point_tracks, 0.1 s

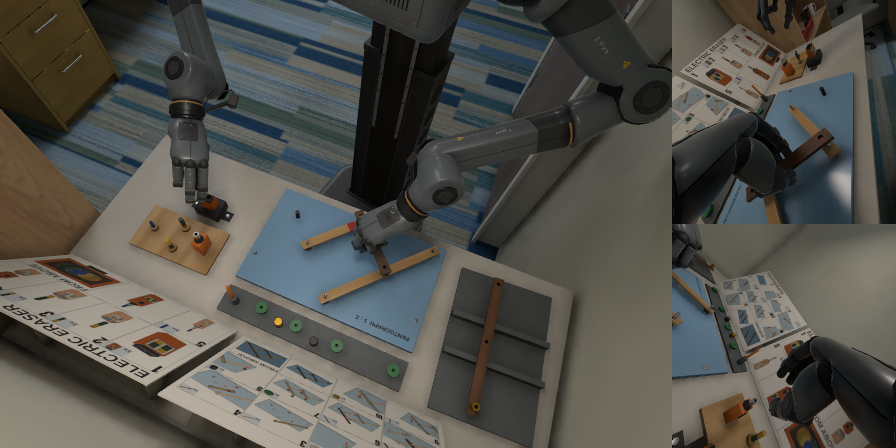R -278 -67 831, -20 80 56, 26 60 -76, 30, tips 17 23 123, 26 70 124, 6 70 124, -13 40 67. L 78 34 898, -2 47 88, 94 -28 17, 15, tips 17 -31 123, 25 -62 125, 6 -62 125, -13 -42 56. Base. Camera 1696, 3 -47 -88
0: (195.9, 133.6, 0.763)
1: (194.9, 182.7, 0.850)
2: (195.2, 196.3, 0.812)
3: (0.017, 0.023, 0.123)
4: (0.026, 0.070, 0.124)
5: (0.006, 0.070, 0.124)
6: (-0.013, 0.040, 0.067)
10: (377.2, 211.0, 0.792)
11: (378.7, 236.6, 0.901)
12: (363.8, 241.3, 0.895)
13: (0.017, -0.031, 0.123)
14: (0.025, -0.062, 0.125)
15: (0.006, -0.062, 0.125)
16: (-0.013, -0.042, 0.056)
base: (0.000, 0.000, 0.000)

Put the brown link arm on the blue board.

0: (196.0, 133.4, 0.763)
1: (195.0, 182.6, 0.850)
2: (195.3, 196.2, 0.811)
5: (0.006, 0.071, 0.124)
10: (376.3, 211.4, 0.793)
11: (374.8, 237.6, 0.901)
12: (366.0, 240.3, 0.897)
13: (0.019, -0.050, 0.117)
14: (0.024, -0.052, 0.122)
15: (0.006, -0.052, 0.121)
16: (-0.013, -0.042, 0.057)
